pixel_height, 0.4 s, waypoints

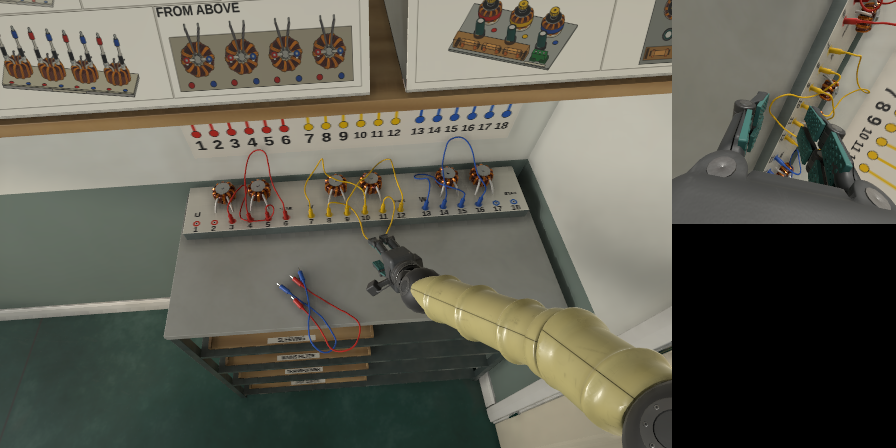R 89 863 477, -25 65 72, -20 -76 62, 50. Base. Camera 965, -2 84 54, 100 3 0

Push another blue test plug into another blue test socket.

R367253101490464464500 B500500501
